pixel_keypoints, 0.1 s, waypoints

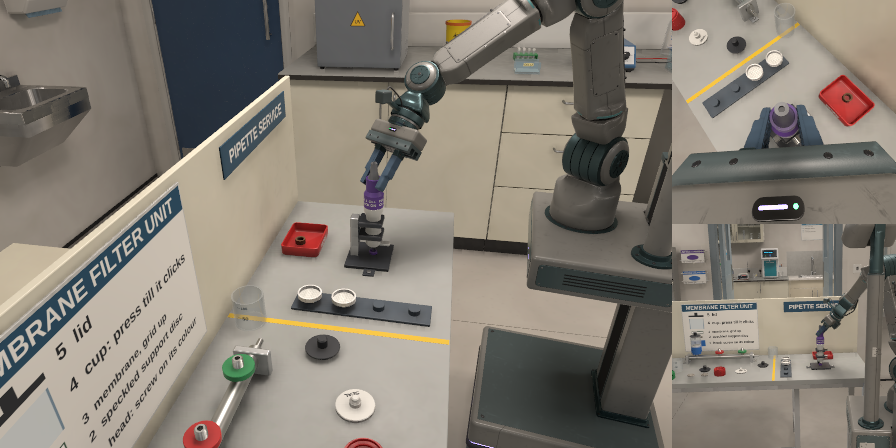R 76 -85 1024, -47 88 -2, -68 -35 64, 30. Camera 612, -3 -87 -49

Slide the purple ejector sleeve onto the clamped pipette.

R564362501541443513534438494
